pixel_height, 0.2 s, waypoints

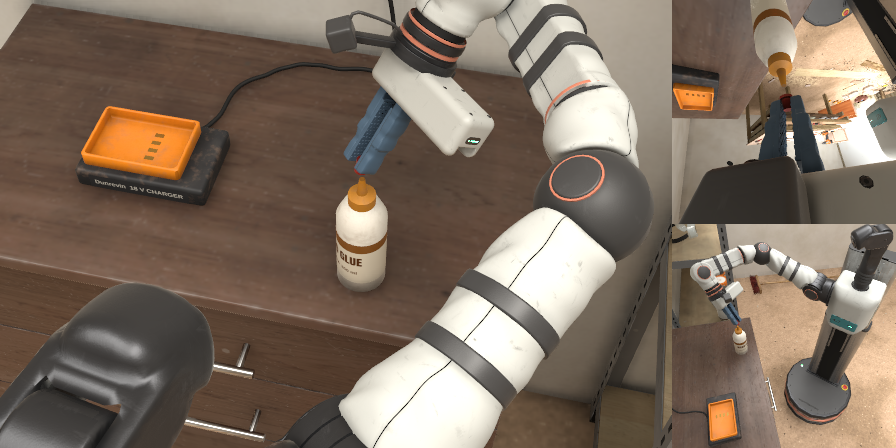R 15 697 639, -48 83 -29, 52 0 -85, 10. Camera 902, -1 79 62, 100 1 0

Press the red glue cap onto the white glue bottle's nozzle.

R360157195500500500495
